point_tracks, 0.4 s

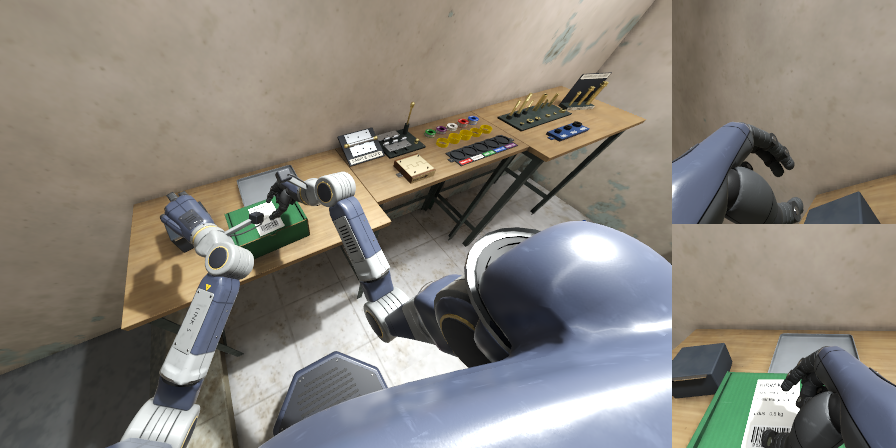R -182 -46 630, -66 59 48, -31 -78 54, 30, tips 15 16 124, 15 78 125, 6 44 74, -10 40 66, -21 39 59. L -372 -35 572, -57 -6 82, 50 77 40, 30, tips 15 -25 124, 24 -69 125, 7 -70 125, -10 -40 66, -21 -39 60. Base. Camera 624, 0 -60 -80
0: (294.6, 177.6, 0.573)
1: (271.6, 213.4, 0.617)
2: (269.0, 200.3, 0.644)
3: (0.015, 0.016, 0.124)
4: (0.015, 0.078, 0.125)
5: (0.006, 0.044, 0.074)
6: (-0.010, 0.040, 0.066)
7: (-0.021, 0.039, 0.059)
10: (191.3, 209.8, 0.473)
11: (196.8, 217.1, 0.582)
12: (181.9, 201.6, 0.562)
13: (0.015, -0.025, 0.124)
14: (0.024, -0.069, 0.125)
15: (0.007, -0.070, 0.125)
16: (-0.010, -0.040, 0.066)
17: (-0.021, -0.039, 0.060)
base: (0.000, 0.000, 0.000)

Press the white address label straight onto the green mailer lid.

0: (318.3, 153.1, 0.584)
1: (294.6, 190.8, 0.626)
2: (290.9, 178.6, 0.655)
3: (0.015, 0.015, 0.124)
4: (0.015, 0.079, 0.125)
7: (-0.021, 0.039, 0.060)
10: (191.7, 209.8, 0.474)
11: (197.2, 217.0, 0.583)
12: (182.1, 201.4, 0.563)
13: (0.015, -0.024, 0.124)
14: (0.024, -0.070, 0.126)
17: (-0.021, -0.039, 0.059)
